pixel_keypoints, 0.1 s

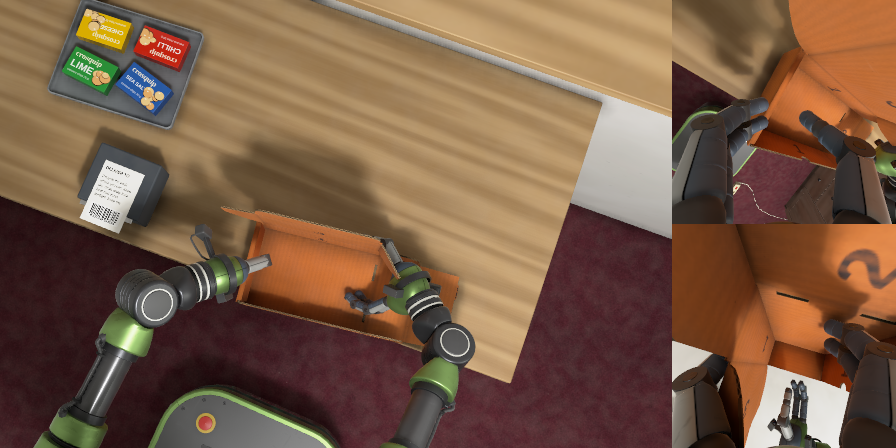R 46 82 1492, -66 -26 71, -16 97 20, 90, tips 0 -55 146, 12 51 146, -12 53 147. L -153 70 1421, 28 -10 96, 92 -25 -29, 34, tips 0 26 145, 12 -25 146, -12 -25 147. Base. Camera 2309, 0 -15 -99

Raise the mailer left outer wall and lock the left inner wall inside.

R569601507527523504517612508t500500500i500509502m500500500 L392574502429549505397548501t500501500i500500500m500500500 B500500500
